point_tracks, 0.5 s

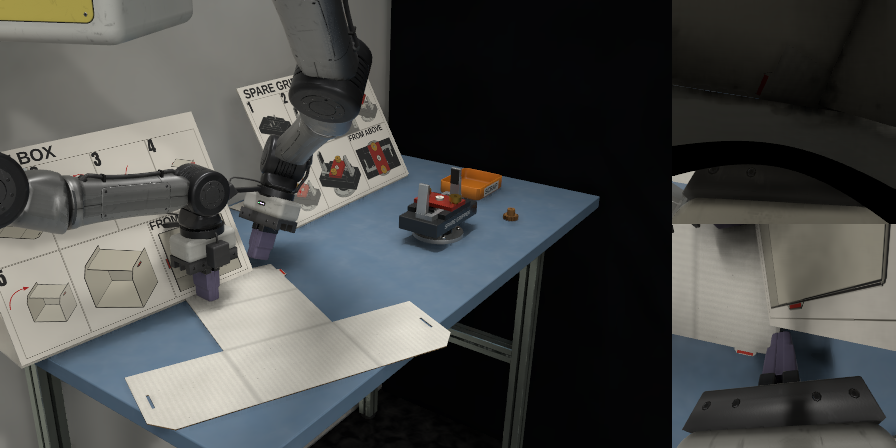R -138 50 1347, -27 96 5, -76 -25 61, 0. L -210 109 1231, 1 94 35, 69 -26 67, 0. Base. Camera 584, 0 -93 -38
0: (275.9, 186.3, 1.341)
1: (261.8, 252.5, 1.341)
2: (254.1, 249.5, 1.353)
10: (200.6, 220.6, 1.188)
11: (211.1, 287.5, 1.238)
12: (201.2, 291.4, 1.224)
base: (0.000, 0.000, 0.000)

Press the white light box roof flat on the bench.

0: (275.0, 186.7, 1.339)
1: (261.0, 253.0, 1.339)
2: (253.1, 249.9, 1.351)
10: (199.7, 224.4, 1.191)
11: (210.7, 291.1, 1.239)
12: (200.8, 295.1, 1.226)
